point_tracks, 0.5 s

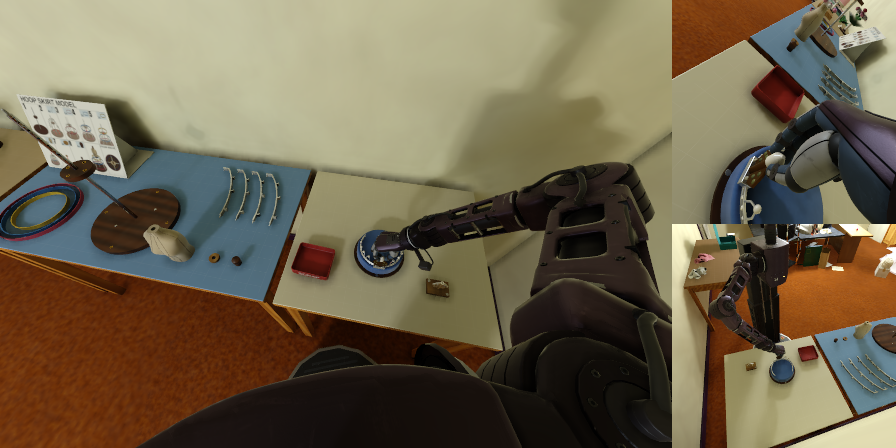R 141 102 702, 0 55 83, -97 -20 13, 7, tips 12 28 104, 20 49 105, 5 47 105, -8 35 48, -18 35 43. Base. Head -10 56. Camera 754, 0 -56 -83
0: (388.9, 236.7, 0.602)
1: (385.7, 257.5, 0.701)
2: (376.8, 255.5, 0.704)
3: (0.012, 0.028, 0.104)
4: (0.020, 0.049, 0.105)
5: (0.005, 0.047, 0.105)
6: (-0.008, 0.035, 0.048)
7: (-0.018, 0.035, 0.043)
base: (0.000, 0.000, 0.000)
head: (-0.173, 0.976)

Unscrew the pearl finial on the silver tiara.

0: (388.2, 236.4, 0.603)
1: (382.5, 254.1, 0.707)
2: (379.1, 258.9, 0.698)
3: (0.014, 0.041, 0.100)
4: (0.018, 0.043, 0.103)
5: (0.004, 0.042, 0.103)
6: (-0.008, 0.035, 0.047)
7: (-0.018, 0.034, 0.043)
head: (-0.173, 0.975)
